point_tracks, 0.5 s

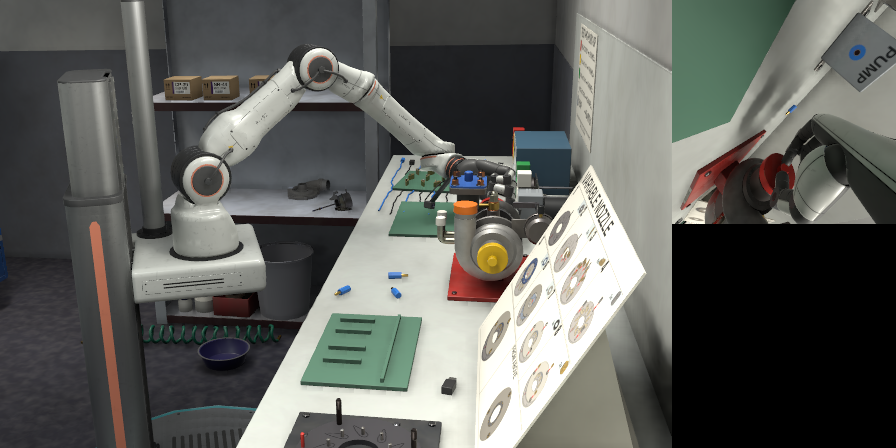R 356 -31 1852, -9 32 -94, 96 30 1, 3, tips 25 49 154, 26 83 156, 9 64 89, -14 61 79, -32 60 72. Base. Camera 1450, -3 -95 -30
0: (488.4, 194.2, 1.965)
1: (488.2, 207.8, 1.852)
2: (497.9, 210.8, 1.852)
3: (0.025, 0.049, 0.154)
4: (0.026, 0.083, 0.156)
5: (0.009, 0.064, 0.089)
6: (-0.014, 0.061, 0.079)
7: (-0.032, 0.060, 0.072)
base: (0.000, 0.000, 0.000)

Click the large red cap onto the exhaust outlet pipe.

0: (488.1, 194.4, 1.965)
1: (488.5, 208.2, 1.852)
2: (497.0, 210.9, 1.852)
3: (0.026, 0.060, 0.149)
4: (0.027, 0.074, 0.153)
6: (-0.014, 0.062, 0.079)
7: (-0.031, 0.059, 0.072)
